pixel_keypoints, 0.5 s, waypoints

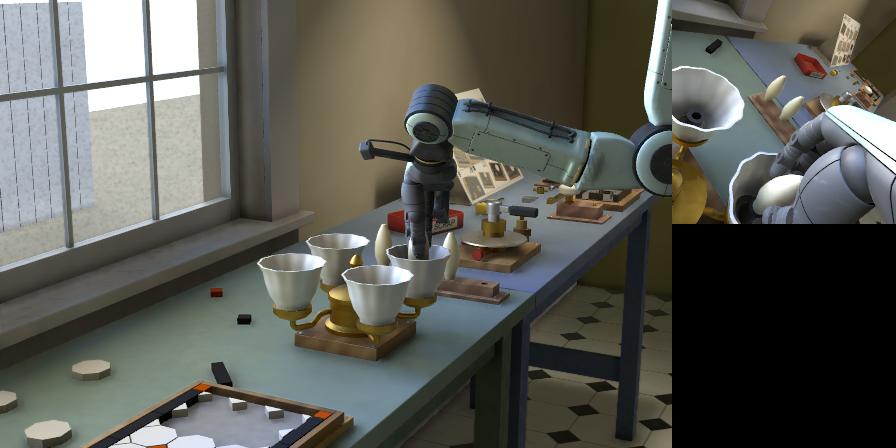R 137 32 1669, 1 97 24, 11 -24 97, 28, tips 19 32 148, 31 79 150, 8 80 150, -14 52 68. Base. Camera 1377, 0 -97 -23

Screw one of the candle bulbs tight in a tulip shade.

R582422500589534499574522501t500496500i500504500m500503500r500498505 B500500500
